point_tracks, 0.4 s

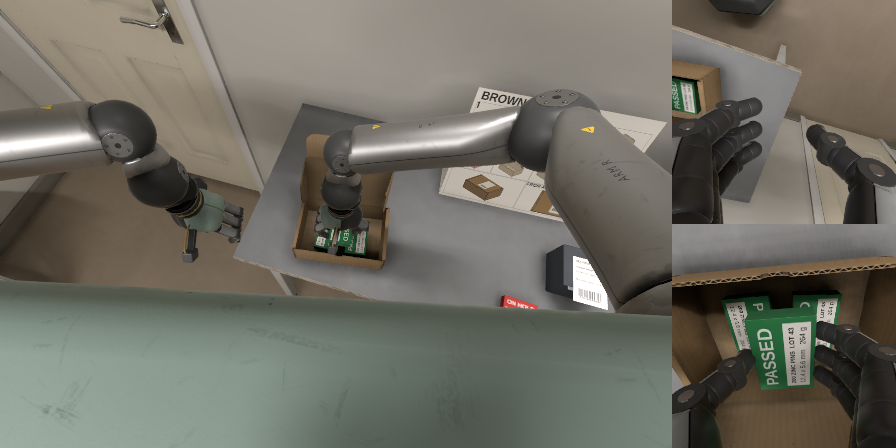R 14 11 796, 2 32 95, -99 -14 6, 51, tips 0 -35 145, 23 34 146, 0 34 147, -23 34 147. L -248 8 671, 2 30 95, -100 -4 3, 40, tips 0 30 145, 23 -28 146, 0 -28 147, -23 -28 146. Base. Head 3 66. Camera 822, 0 -41 -91
0: (340.6, 210.3, 0.683)
1: (354.5, 229.1, 0.794)
2: (326.8, 225.2, 0.799)
3: (0.000, -0.035, 0.145)
4: (0.023, 0.034, 0.146)
5: (0.000, 0.034, 0.147)
6: (-0.023, 0.034, 0.147)
10: (193.3, 207.2, 0.557)
11: (204.4, 226.4, 0.672)
12: (232.3, 227.5, 0.671)
13: (0.000, 0.030, 0.145)
14: (0.023, -0.028, 0.146)
15: (0.000, -0.028, 0.147)
16: (-0.023, -0.028, 0.146)
base: (0.000, 0.000, 0.000)
head: (0.054, 1.144)

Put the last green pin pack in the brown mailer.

0: (341.8, 218.0, 0.721)
1: (351.9, 234.3, 0.833)
2: (331.0, 231.4, 0.837)
3: (0.000, -0.018, 0.141)
4: (0.023, 0.024, 0.145)
5: (0.000, 0.023, 0.145)
6: (-0.023, 0.024, 0.145)
10: (193.5, 207.3, 0.557)
11: (204.6, 226.5, 0.672)
12: (232.4, 227.5, 0.670)
head: (0.052, 1.141)
